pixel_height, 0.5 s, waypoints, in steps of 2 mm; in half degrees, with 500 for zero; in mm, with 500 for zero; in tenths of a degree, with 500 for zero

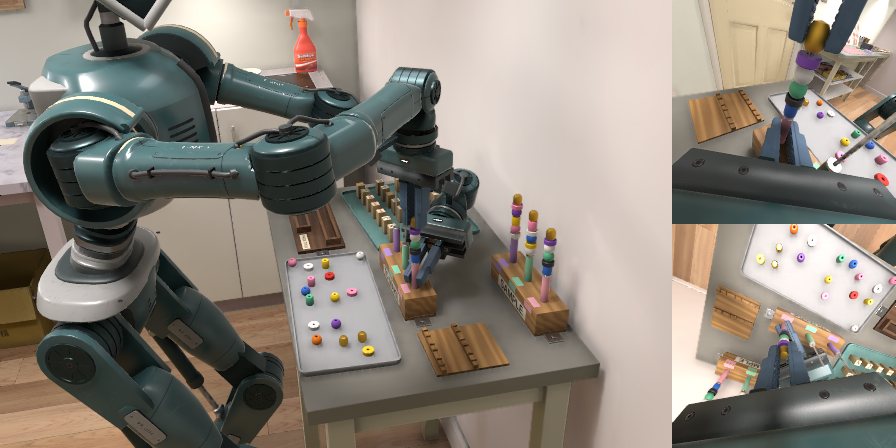R 96 505 958, 0 100 0, -73 0 68, 13. L 97 612 960, -47 35 -81, -86 0 50, 11. Base. Camera 1478, -3 47 88, 100 6 0

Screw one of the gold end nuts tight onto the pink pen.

R414218486500626500494 L415275433500500500489 B500500500
